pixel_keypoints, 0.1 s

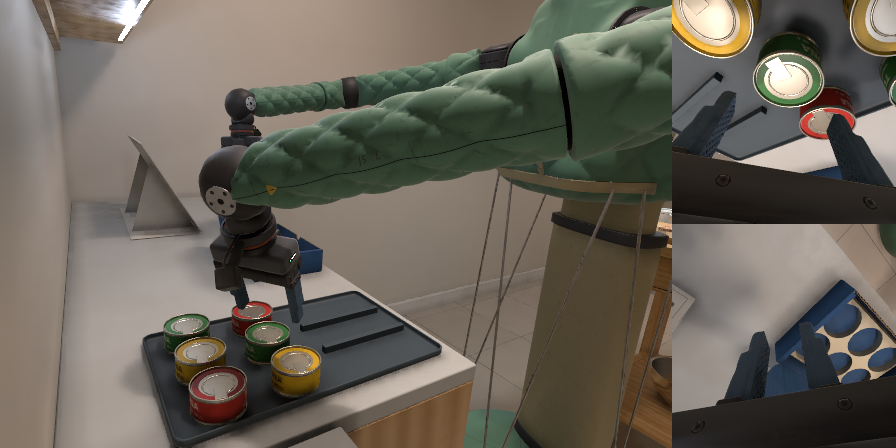R -264 -127 1165, 1 99 15, 100 0 -6, 28. L -99 121 600, 8 81 57, -93 -15 34, 82. Base. Camera 1204, 5 -97 -25

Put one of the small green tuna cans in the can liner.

R406369500 L415549510402630509462653509
